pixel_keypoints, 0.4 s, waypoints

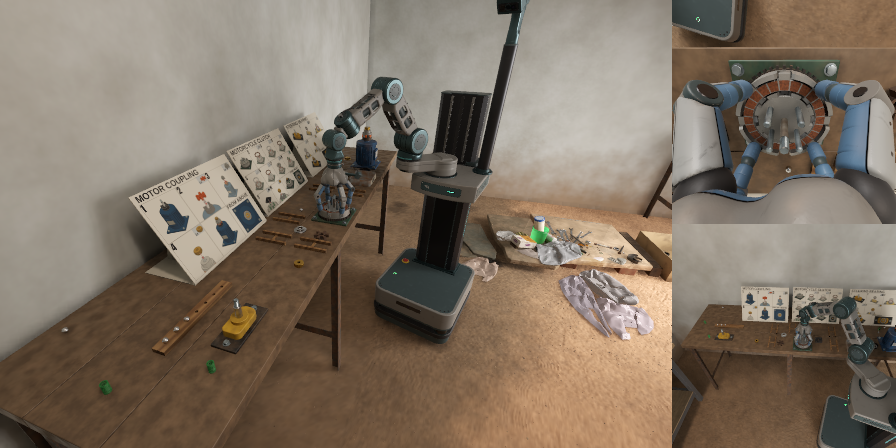R -5 -83 1308, 0 87 49, -90 21 -38, 108, tips 0 -64 157, 63 0 157, 0 63 158, -63 0 158. Base. Camera 617, -1 -87 -49

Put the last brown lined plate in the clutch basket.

R498423496512460498483470494t500497500i503500500m500505500r495500500 B500500500
